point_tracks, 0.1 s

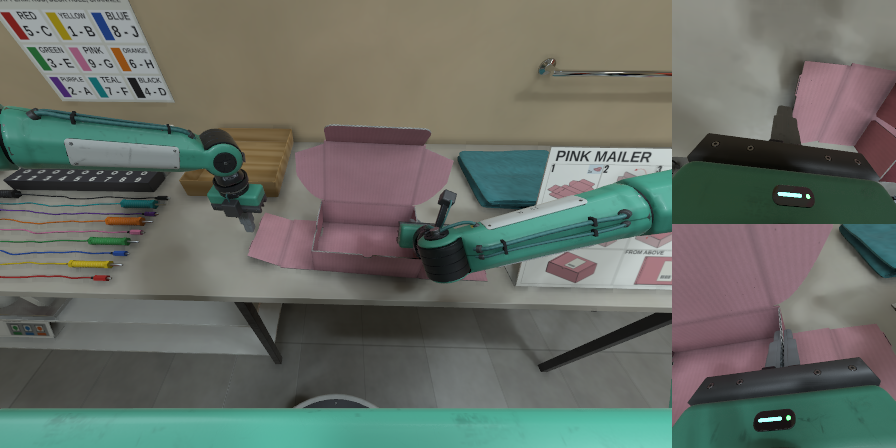R 198 0 620, 8 -26 96, 100 7 -6, 2. L -218 6 623, 2 68 73, 99 7 -8, 0. Base. Head 0 47. Camera 510, 0 -68 -73
0: (427.2, 238.3, 0.504)
1: (409.3, 222.9, 0.621)
2: (418.2, 223.5, 0.619)
10: (233.7, 188.1, 0.535)
11: (252.6, 225.6, 0.622)
12: (244.9, 225.1, 0.624)
base: (0.000, 0.000, 0.000)
head: (0.000, 0.819)

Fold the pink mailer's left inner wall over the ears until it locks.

0: (426.3, 240.3, 0.512)
1: (409.1, 225.5, 0.629)
2: (417.1, 226.0, 0.628)
10: (236.2, 195.2, 0.551)
11: (254.1, 230.9, 0.638)
12: (246.7, 230.3, 0.640)
